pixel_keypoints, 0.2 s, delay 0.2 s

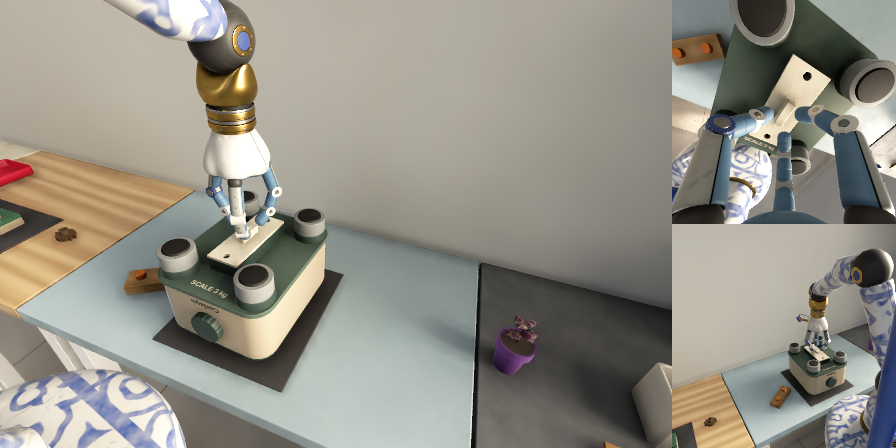R -139 -4 526, -4 82 57, 91 27 -32, 30, tips 0 -23 147, 20 12 146, -20 12 147. Base. Camera 495, 5 -82 -57

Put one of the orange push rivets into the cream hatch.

R352368543357470536378480537t500501500i500500500m500500500 B500500500
